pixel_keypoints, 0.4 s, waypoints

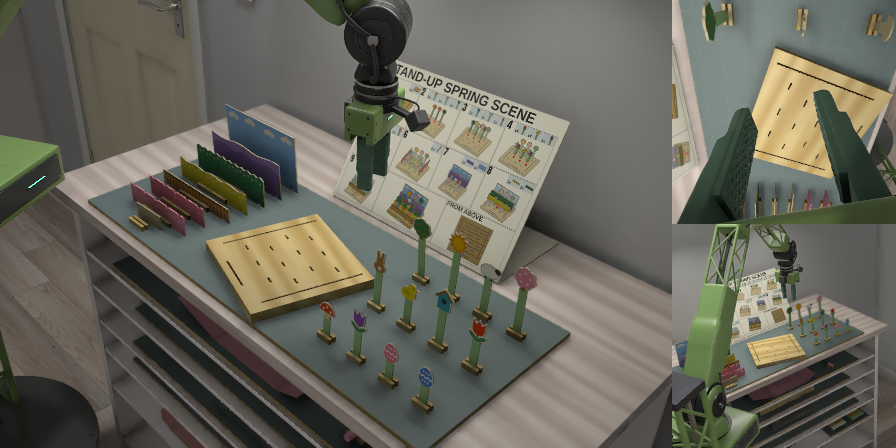R 56 -68 1203, -1 85 53, -47 46 -75, 44. Base. Camera 806, 1 -85 -53

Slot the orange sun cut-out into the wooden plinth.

R628399518631490509611507525 B500500500
